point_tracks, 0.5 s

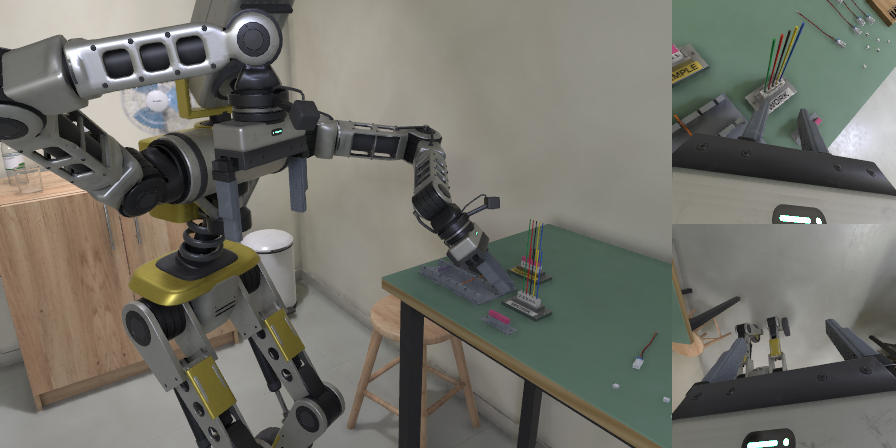R -85 -11 666, 3 94 35, -57 30 -76, 110. L 322 113 1028, 66 75 -3, -33 26 -91, 40. Base. Camera 534, -3 -94 -35
0: (259.4, 117.7, 0.624)
1: (299.5, 200.4, 0.715)
2: (229.2, 230.9, 0.616)
10: (461.0, 234.6, 1.031)
11: (501.4, 287.5, 1.001)
12: (503.0, 276.3, 1.056)
base: (0.000, 0.000, 0.000)

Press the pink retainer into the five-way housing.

0: (259.4, 117.7, 0.624)
1: (299.5, 200.4, 0.715)
2: (229.3, 231.0, 0.616)
10: (464.3, 242.0, 0.979)
11: (507.1, 295.6, 0.975)
12: (495.6, 281.5, 1.039)
